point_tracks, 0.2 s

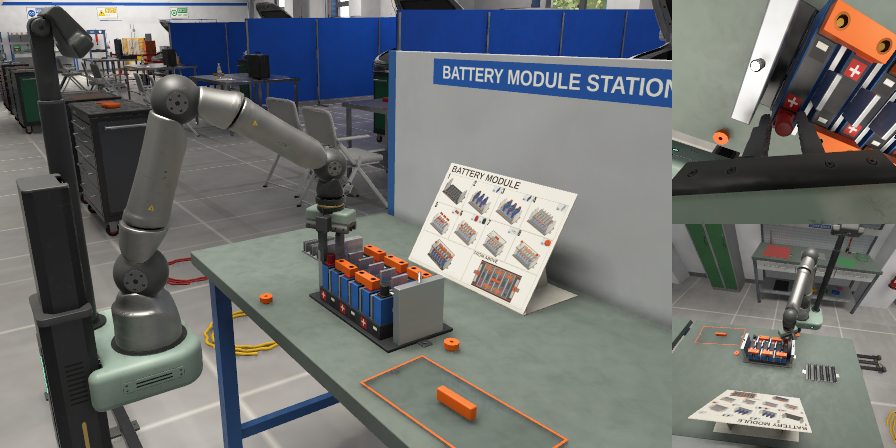R -10 79 1441, 2 95 31, 88 14 -46, 30. Base. Camera 634, -2 -95 -31
0: (329.7, 208.0, 1.403)
1: (321.4, 254.6, 1.453)
2: (340.0, 258.1, 1.429)
base: (0.000, 0.000, 0.000)

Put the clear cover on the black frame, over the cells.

0: (329.6, 205.5, 1.402)
1: (321.4, 252.3, 1.451)
2: (339.9, 255.7, 1.428)
